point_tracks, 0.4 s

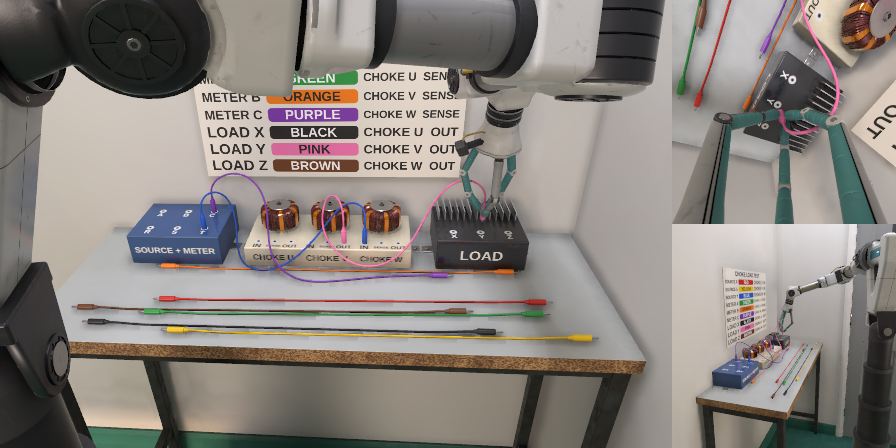R 294 -33 1024, 3 73 68, 7 -69 73, 5, tips 0 -13 199, 6 3 199, -5 4 198. Base. Camera 616, -3 -87 -50
0: (493.2, 157.3, 0.942)
1: (483.5, 210.6, 1.015)
2: (481.7, 202.2, 1.033)
3: (0.000, -0.013, 0.199)
4: (0.006, 0.003, 0.199)
5: (-0.005, 0.004, 0.198)
base: (0.000, 0.000, 0.000)

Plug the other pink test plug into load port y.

0: (493.0, 158.5, 0.942)
1: (483.2, 211.0, 1.017)
2: (481.7, 203.9, 1.032)
3: (0.000, -0.002, 0.195)
4: (-0.009, -0.005, 0.192)
5: (0.007, -0.004, 0.193)
